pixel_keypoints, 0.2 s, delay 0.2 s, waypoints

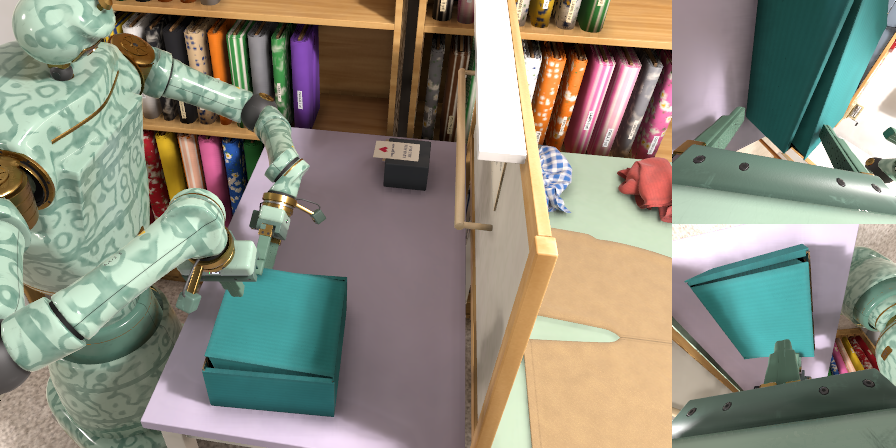R -162 105 967, 13 51 85, -99 1 14, 0. L -146 92 1176, -22 96 -14, -3 -15 -99, 105. Base. Camera 944, 0 -75 -66

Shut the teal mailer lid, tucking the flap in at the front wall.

R409568461429619467416618466 L438484501421570508432573502 B500500500
